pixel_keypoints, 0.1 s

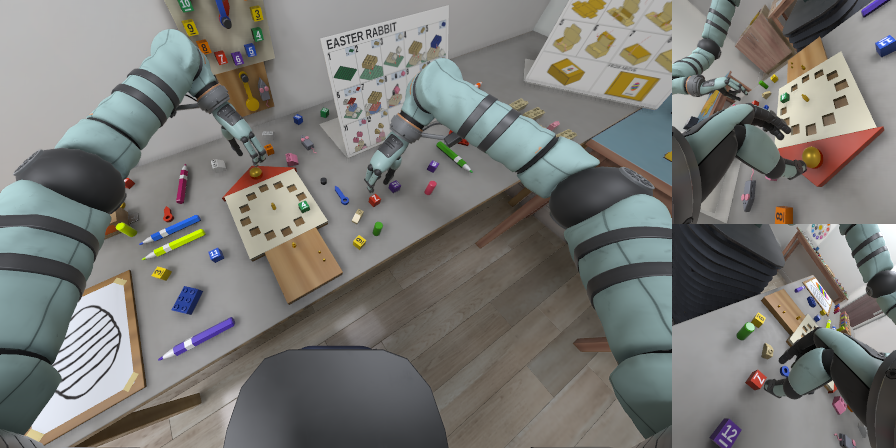R 99 -90 514, 1 49 87, -82 50 -27, 18, tips 13 18 105, 13 60 106, 5 37 62. L -212 -164 542, -1 50 87, -87 -44 24, 42, tips 13 -12 104, 20 -66 105, 5 -67 105. Base. Head 0 45. Camera 1235, 0 -50 -87

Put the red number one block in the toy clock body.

R551384525546440518536449522t500500500i500500500m500499500 L392328501403392499421404502t500500500i500500500m500500500 B500500500 E499500
